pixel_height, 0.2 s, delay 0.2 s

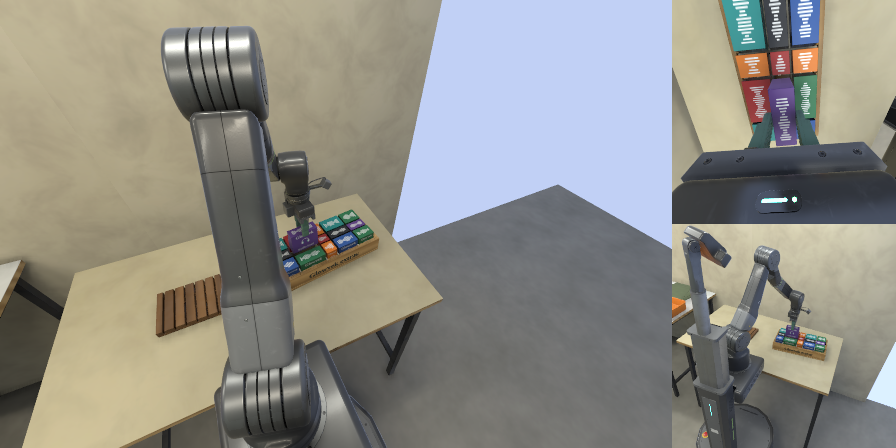R -106 597 595, 0 100 0, 51 0 -86, 32. Base. Camera 769, 0 70 72, 100 0 0

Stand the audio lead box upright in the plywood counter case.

R302233147500500500498 B500500500
